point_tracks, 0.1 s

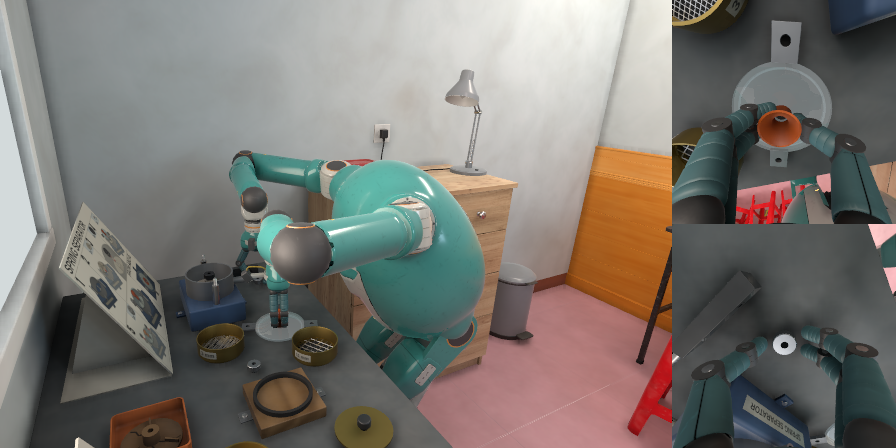R -228 155 1221, -2 95 32, 99 7 -14, 37, tips 0 -27 146, 12 27 146, -12 26 147. L -135 225 1001, -2 95 32, -12 -32 94, 14, tips 0 15 144, 12 -16 146, -12 -17 146. Base. Camera 1348, 2 -95 -33
0: (255.0, 237.5, 1.182)
1: (247.5, 275.1, 1.225)
2: (266.1, 276.8, 1.217)
3: (0.000, -0.027, 0.146)
4: (0.012, 0.027, 0.146)
5: (-0.012, 0.026, 0.147)
10: (277.4, 271.4, 0.962)
11: (278.8, 313.2, 1.017)
12: (278.7, 320.9, 0.985)
13: (0.000, 0.015, 0.144)
14: (0.012, -0.016, 0.146)
15: (-0.012, -0.017, 0.146)
base: (0.000, 0.000, 0.000)

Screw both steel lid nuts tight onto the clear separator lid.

3: (0.000, -0.027, 0.145)
10: (277.2, 271.1, 0.962)
11: (278.6, 314.4, 1.010)
12: (278.5, 318.9, 0.991)
13: (0.000, -0.015, 0.126)
14: (0.012, 0.011, 0.132)
15: (-0.012, 0.012, 0.132)
